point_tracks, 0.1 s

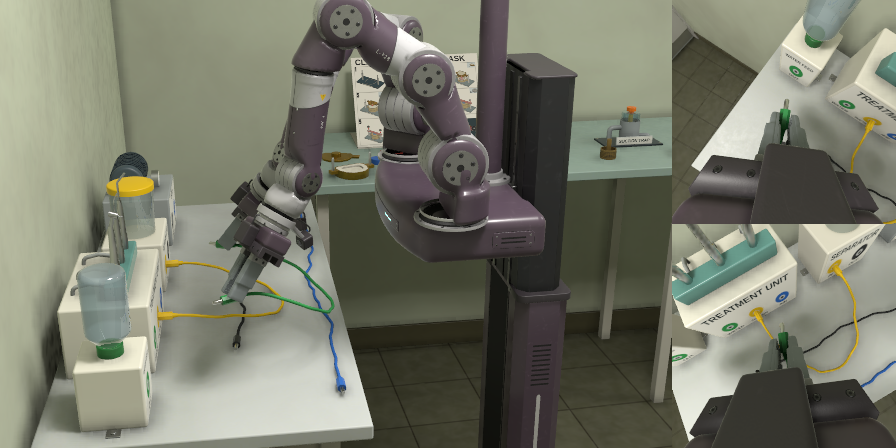R -207 29 1738, -59 68 45, 25 -37 89, 14. L -172 114 1521, -49 87 1, -51 -29 81, 14. Base. Camera 843, -2 -93 -36
0: (262.2, 195.5, 1.684)
1: (224.8, 241.6, 1.723)
2: (231.1, 234.9, 1.753)
10: (268.3, 228.4, 1.520)
11: (229.4, 286.5, 1.535)
12: (237.8, 293.7, 1.507)
base: (0.000, 0.000, 0.000)

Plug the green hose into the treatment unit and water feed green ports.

0: (253.9, 214.0, 1.661)
1: (216.1, 261.3, 1.694)
2: (218.4, 256.9, 1.713)
10: (257.2, 247.4, 1.503)
11: (217.9, 304.3, 1.523)
12: (220.9, 309.3, 1.505)
